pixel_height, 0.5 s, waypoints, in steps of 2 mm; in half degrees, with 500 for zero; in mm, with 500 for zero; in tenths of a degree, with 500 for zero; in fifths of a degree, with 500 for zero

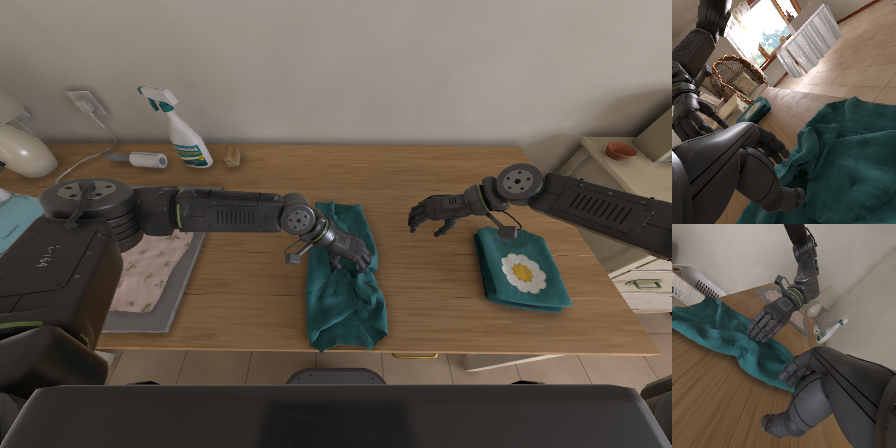R 212 477 320, -15 99 3, -97 -15 17, 45, tips 13 10 105, 18 68 106, 3 68 105, -11 69 102, -23 70 92. L 32 537 255, 11 99 -2, -97 11 22, 40, tips 13 -13 105, 18 -65 105, 4 -66 105, -10 -66 102, -23 -68 92. Base. Head 0 54. Camera 1404, 0 81 58, 100 0 0

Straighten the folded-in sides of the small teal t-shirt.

R425230463500500500501t500500500i500500500m500499500r500500500l500500500 L327253451498490490499t500500500i500500500r500500500l499501500
